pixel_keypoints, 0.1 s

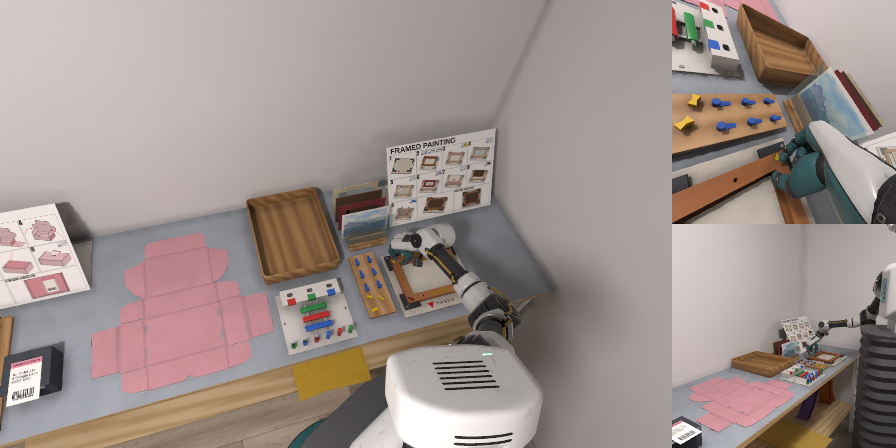R 214 121 1454, 1 61 79, -84 -42 33, 7, tips 15 31 125, 15 62 125, 6 44 74, -10 41 66, -21 40 59. Base. Camera 1292, 6 -57 -82

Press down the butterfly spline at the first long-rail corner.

R567519496567554495557547497t500500500i499502501m500500500r500500500l500500500 B500500500
